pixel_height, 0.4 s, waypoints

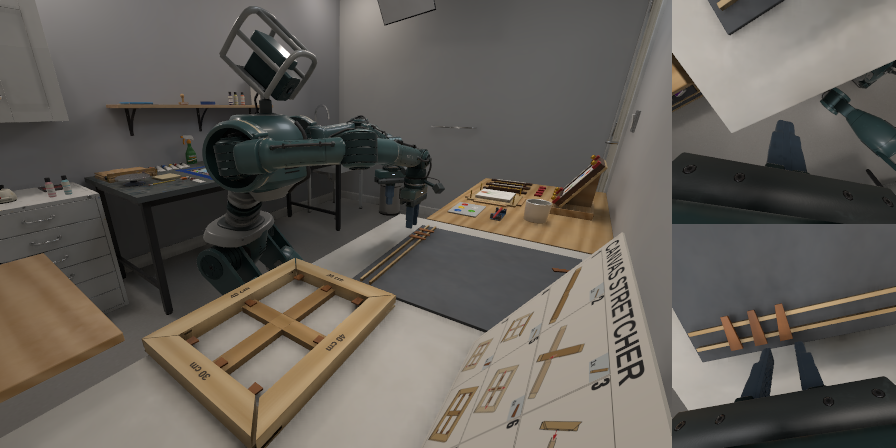R 249 359 967, 0 100 0, -58 0 -81, 28. L 204 340 1156, 0 100 0, -97 0 -24, 0. Base. Camera 422, 0 35 94, 100 0 0

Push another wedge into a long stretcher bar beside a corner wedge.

R411227046500501500500 L388200082500500500500 B500500500
